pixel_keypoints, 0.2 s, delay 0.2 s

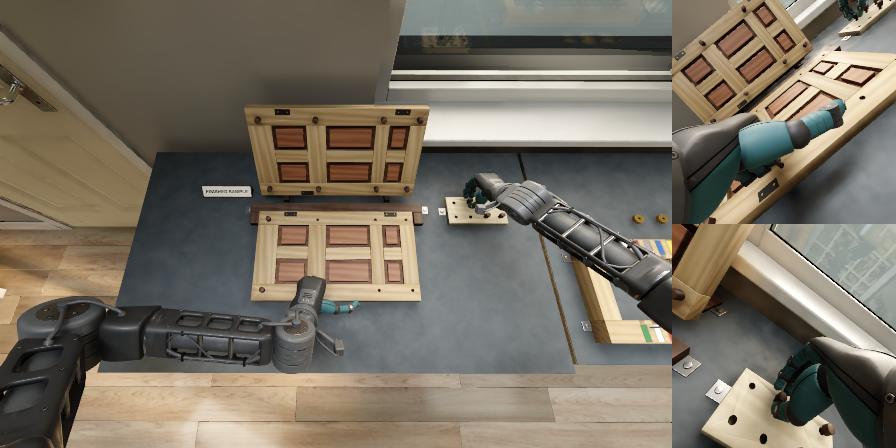R 389 -71 829, 0 36 93, 0 -93 36, 15, tips 15 31 124, 24 60 125, 7 61 125, -10 40 66. L -46 187 726, 0 36 93, -13 93 -35, 0, tips 109 -41 66, 20 -42 64, 6 -40 64, -10 -38 58. Base. Head 0 69. Camera 785, 0 -36 -93

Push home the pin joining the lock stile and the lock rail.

R653430500634468502632456498t500501500i500492500m499497500r500500500 L479603525480618522481607521t500500500i500501500m499500500r500500500 B500500500 E500500
